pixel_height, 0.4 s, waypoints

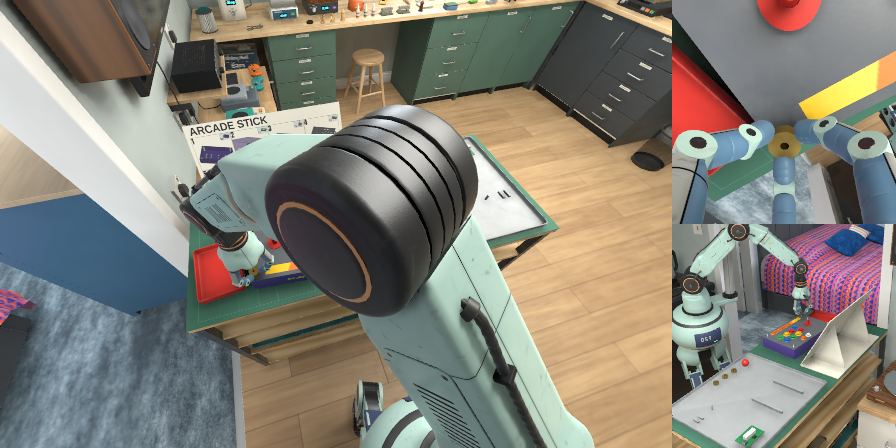R -203 591 263, 0 100 0, 65 0 -76, 19, tips 0 -17 146, 15 9 146, -16 9 145. Base. Camera 673, 0 83 56, 100 0 0

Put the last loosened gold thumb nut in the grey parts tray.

R253269082500495500485t500511495i486493493m512492494 B500500500
